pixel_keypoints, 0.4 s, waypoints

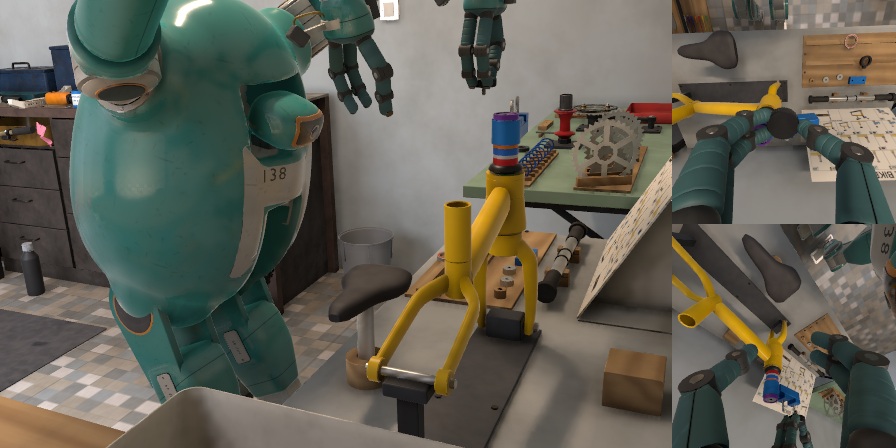R 47 -166 958, 30 87 39, -44 -24 87, 58, tips 0 -38 145, 12 37 147, -12 37 147. L 222 -221 1050, 4 95 30, 52 -28 80, 26, tips 0 22 145, 12 -21 146, -12 -20 146. Base. Camera 522, -6 -95 -30

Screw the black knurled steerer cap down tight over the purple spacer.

R508187500547320502520313498t500501500i500500500m500500500 L671163453670293450667298458t500482493i500515495m500513496 B500500500
